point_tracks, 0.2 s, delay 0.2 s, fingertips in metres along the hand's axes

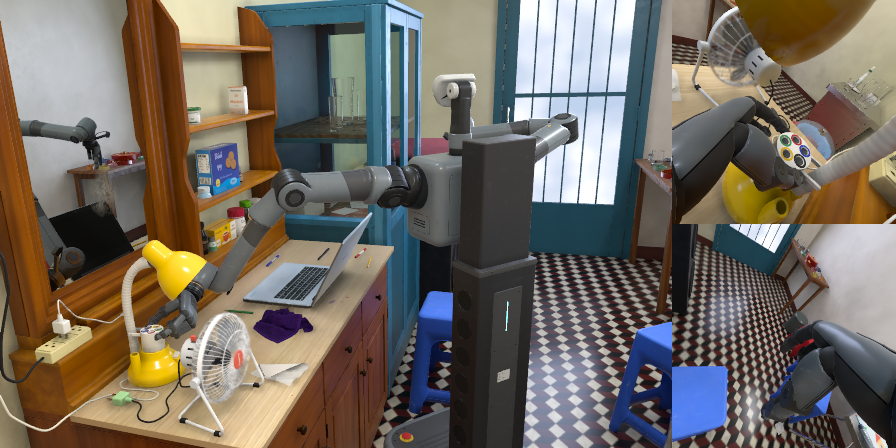R 559 -198 2191, 4 96 27, 81 -19 56, 52, tips 16 -1 124, 28 93 125, 6 43 74, -13 41 66. L -449 272 1386, -69 59 -41, -66 -31 68, 34, tips 17 -10 124, 26 -75 125, 6 -45 63, -14 -43 56. Base. Camera 741, -3 -96 -28
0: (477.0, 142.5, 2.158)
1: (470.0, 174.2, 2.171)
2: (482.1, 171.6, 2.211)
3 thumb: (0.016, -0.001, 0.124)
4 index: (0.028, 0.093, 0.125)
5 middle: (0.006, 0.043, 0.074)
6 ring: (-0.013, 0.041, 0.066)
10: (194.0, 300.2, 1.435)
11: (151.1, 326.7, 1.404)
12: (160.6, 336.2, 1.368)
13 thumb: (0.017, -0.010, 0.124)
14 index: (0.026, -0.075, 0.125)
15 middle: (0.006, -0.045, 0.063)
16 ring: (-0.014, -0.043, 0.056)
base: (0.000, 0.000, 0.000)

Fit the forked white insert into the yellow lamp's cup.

0: (477.2, 142.5, 2.158)
1: (470.1, 174.1, 2.170)
2: (482.3, 171.6, 2.211)
5 middle: (0.006, 0.043, 0.075)
10: (193.2, 301.0, 1.433)
11: (152.6, 330.3, 1.400)
12: (159.6, 337.1, 1.373)
13 thumb: (0.019, -0.028, 0.122)
14 index: (0.024, -0.059, 0.121)
16 ring: (-0.013, -0.043, 0.057)
